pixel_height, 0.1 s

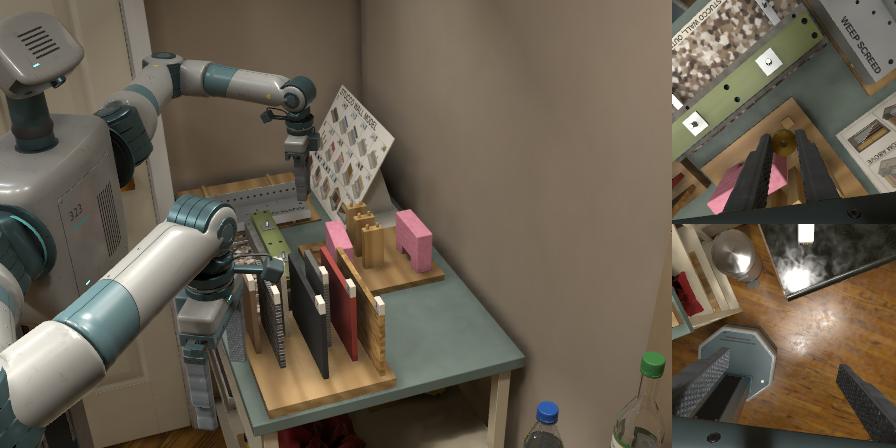R -185 766 869, 0 100 0, -19 0 -98, 128. L -114 956 1788, 0 100 1, 21 -1 98, 28. Base. Camera 1146, -2 51 86, 100 4 0

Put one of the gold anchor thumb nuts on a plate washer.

R223385380 L277200164500476500490 B500500500
